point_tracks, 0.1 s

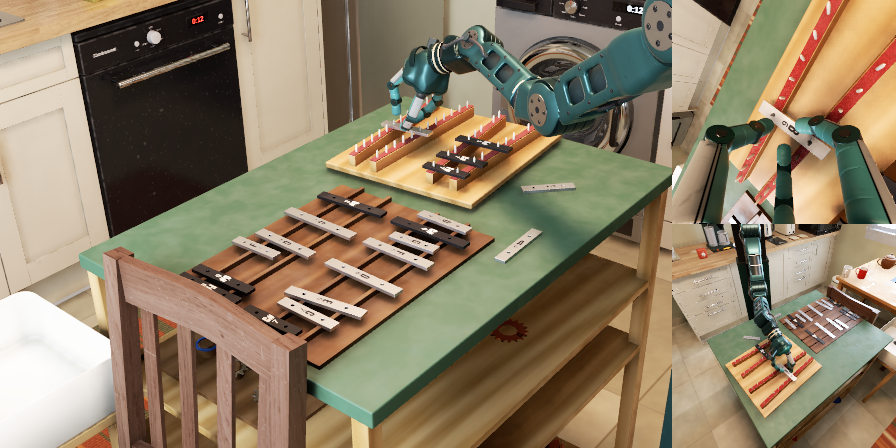R 141 -215 1876, -29 64 71, 73 63 -26, 31, tips 0 -23 152, 21 12 152, -21 12 153. Base. Camera 802, -5 -87 -48
0: (427.5, 70.2, 1.791)
1: (396.2, 107.8, 1.883)
2: (415.3, 123.0, 1.870)
3: (0.000, -0.023, 0.152)
4: (0.021, 0.012, 0.152)
5: (-0.021, 0.012, 0.153)
base: (0.000, 0.000, 0.000)

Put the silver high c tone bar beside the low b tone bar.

0: (429.3, 72.4, 1.763)
1: (390.4, 103.5, 1.854)
2: (408.5, 121.4, 1.847)
3: (0.000, -0.023, 0.153)
5: (-0.021, 0.012, 0.152)
